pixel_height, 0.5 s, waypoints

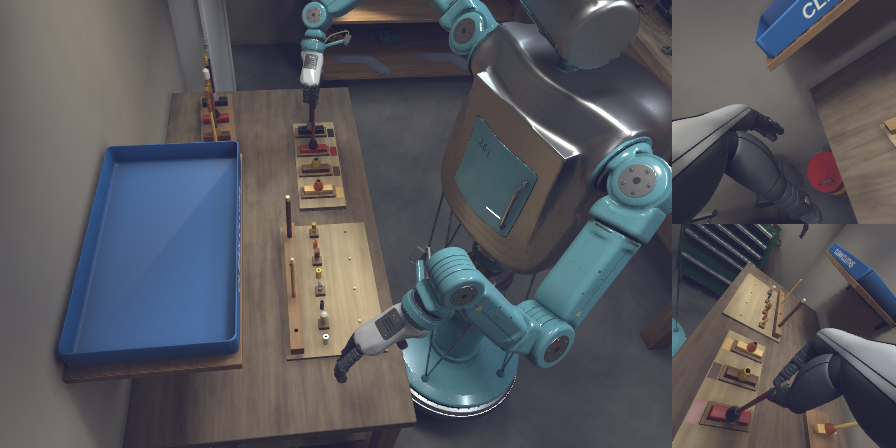R -26 906 1171, 3 100 -5, -24 -4 -97, 0, tips 16 36 124, 16 54 126, 7 44 66. L 92 811 381, 0 100 0, 91 0 43, 96, tips 15 12 123, 21 -106 124, 4 -106 125. Base. Camera 1104, 3 77 63, 100 -4 0

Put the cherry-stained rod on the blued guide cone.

R313106188500500500500t501506498i501494499m500500500 L371356293 B500500500
